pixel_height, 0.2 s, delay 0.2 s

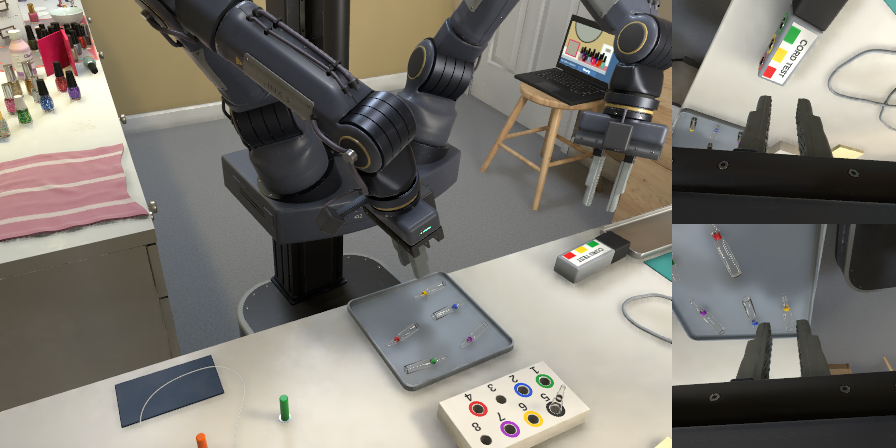R 109 476 597, 29 94 17, -50 0 87, 22. L 391 436 694, -17 93 -34, 83 -4 -55, 22. Camera 558, 0 57 82, 100 -1 0

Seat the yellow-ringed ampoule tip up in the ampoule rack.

R422269057500492499500 L611171132506492503500
